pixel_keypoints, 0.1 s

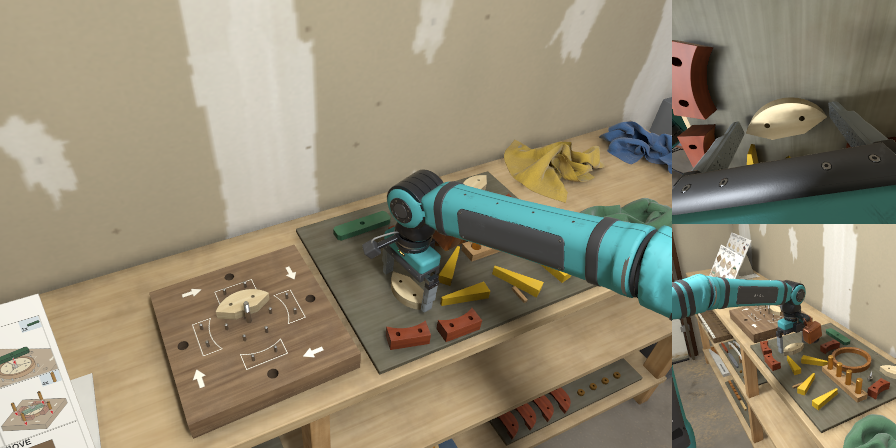R 142 124 1076, 0 74 67, -56 -55 62, 110. Camera 1710, -1 -75 -67

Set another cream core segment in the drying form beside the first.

R575527501
